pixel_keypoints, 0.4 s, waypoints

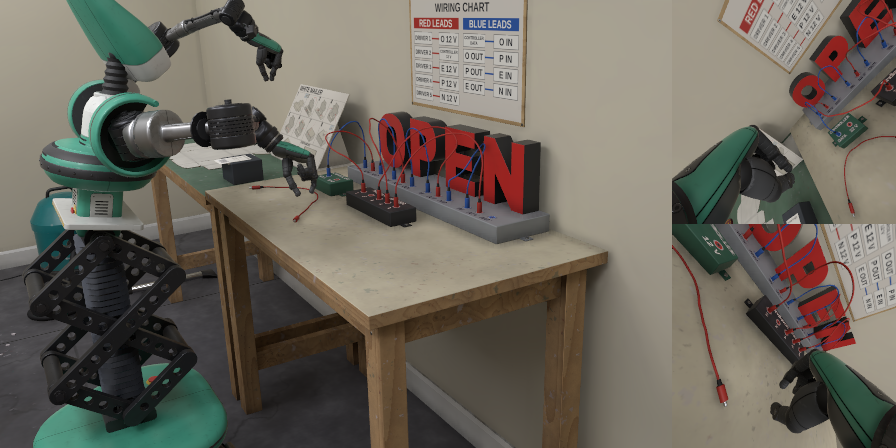R -82 -89 1843, 21 98 -3, 94 -19 27, 11, tips 15 28 124, 16 65 125, 7 43 74, -10 40 66, -22 40 59. L -193 -431 2063, -5 84 55, -90 20 -39, 0, tips 14 -37 124, 17 -52 126, 6 -43 73, -10 -40 65, -21 -39 59. Base. Camera 578, -6 -95 -31

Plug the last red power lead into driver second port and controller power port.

R459381500461449499475446501t500500500i500500500m500500500r500500500l500500500 L426276537422336527430332535t500509500i498484500m500500501r500500501l500500500 B500500500
